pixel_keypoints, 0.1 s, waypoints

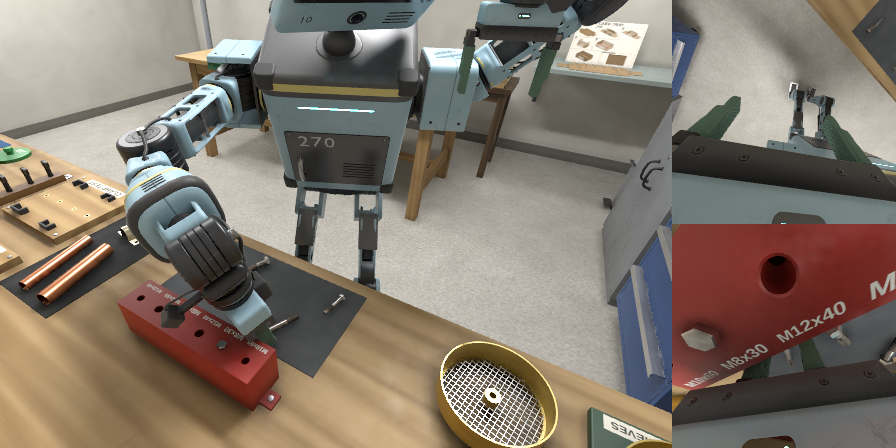R -123 178 588, 20 68 70, -63 -46 62, 34. L 276 -232 600, -2 82 58, -100 -7 5, 110. Base. Camera 504, 2 -82 -58

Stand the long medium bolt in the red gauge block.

R397599500429664518423652482 L683171500 B500500500
